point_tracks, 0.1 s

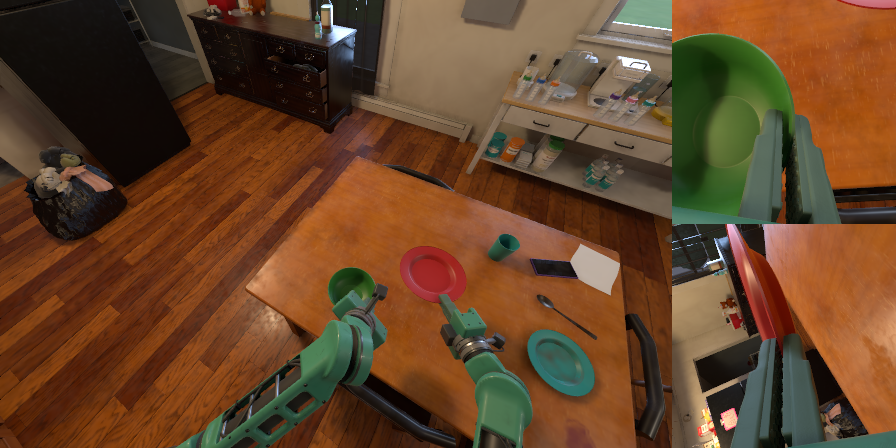R 275 188 658, -11 -52 85, 4 85 53, 3. L 82 196 624, 29 -2 96, 65 73 -19, 6. Base. Camera 1639, 0 -60 -80
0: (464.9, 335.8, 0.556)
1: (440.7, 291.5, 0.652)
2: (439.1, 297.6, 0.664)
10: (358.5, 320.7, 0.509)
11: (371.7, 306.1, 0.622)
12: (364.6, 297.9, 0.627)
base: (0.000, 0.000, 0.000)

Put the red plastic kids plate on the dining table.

0: (449.6, 346.3, 0.583)
1: (426.5, 303.2, 0.680)
2: (425.6, 308.3, 0.690)
10: (355.6, 312.1, 0.538)
11: (367.8, 298.7, 0.651)
12: (362.5, 292.5, 0.655)
